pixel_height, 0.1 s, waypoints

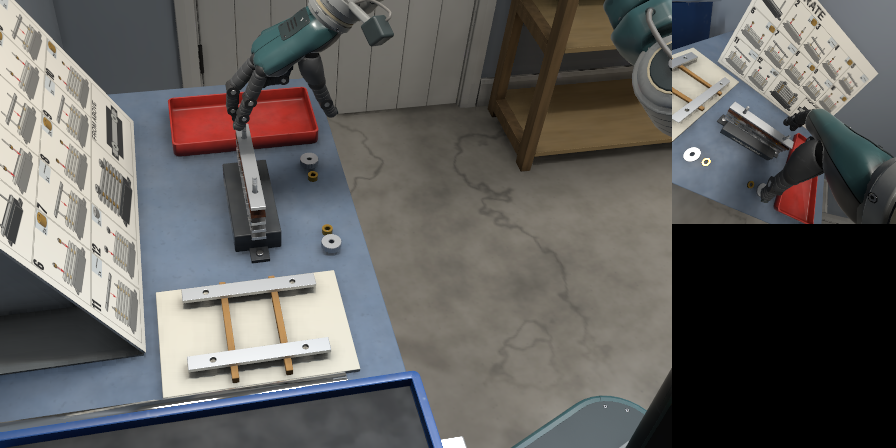R -35 647 824, 0 100 1, -98 0 -20, 96, tips 15 -12 123, 24 106 124, 6 106 125, -10 40 66, -21 39 59. Camera 782, 3 72 70, 100 -5 0

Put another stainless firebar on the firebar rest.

R280113138499499500500t500500501i500499500m500500500r500500500l500500500
